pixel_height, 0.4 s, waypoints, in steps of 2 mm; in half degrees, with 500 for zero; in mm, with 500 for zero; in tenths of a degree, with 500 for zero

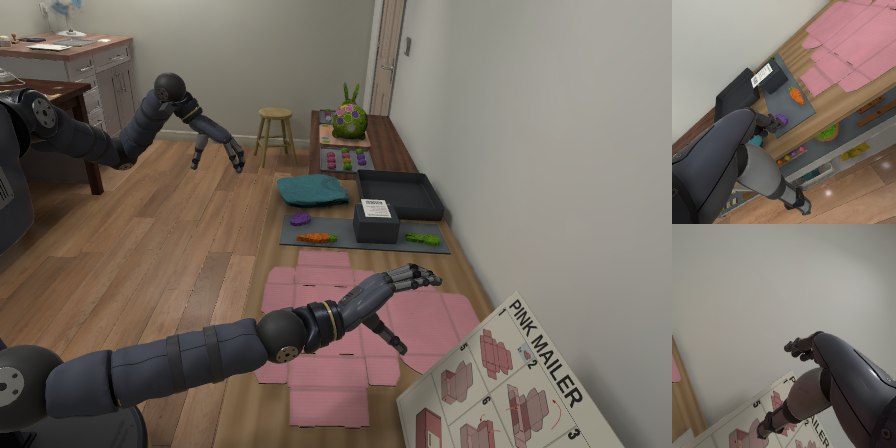R 164 445 507, 91 42 4, 33 -75 57, 96, tips 15 -12 123, 21 106 124, 4 106 125, -13 107 122, -28 104 102. L -283 442 1036, 0 100 0, -100 0 -4, 96, tips 15 12 123, 21 -106 124, 4 -106 125, -13 -107 122, -28 -104 102. Base. Camera 1428, 4 50 87, 100 -8 0

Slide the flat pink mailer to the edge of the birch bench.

R398335461524493549500t500500500i500500500r500500500 L216166493 B500500500
